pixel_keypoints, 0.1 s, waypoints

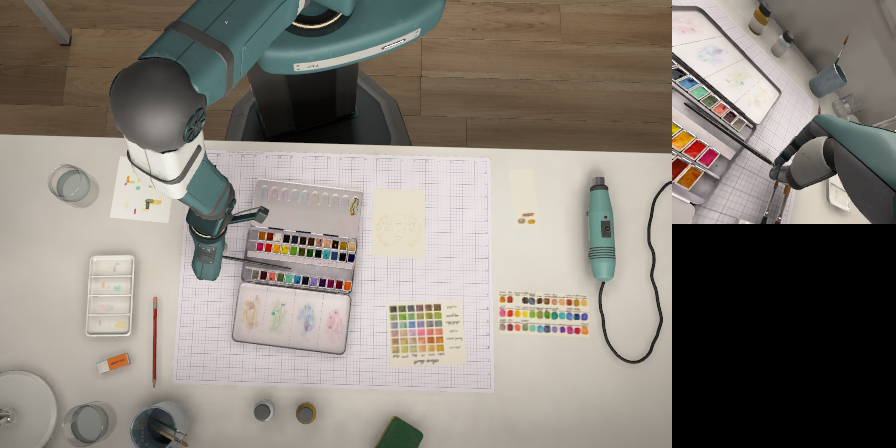R -235 63 1238, -9 -3 100, -26 96 1, 0, tips 15 38 125, 16 55 126, 6 43 73. Camera 2021, 0 -19 -98

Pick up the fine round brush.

R373555500381537500378556500t500495500i499506500m500500501
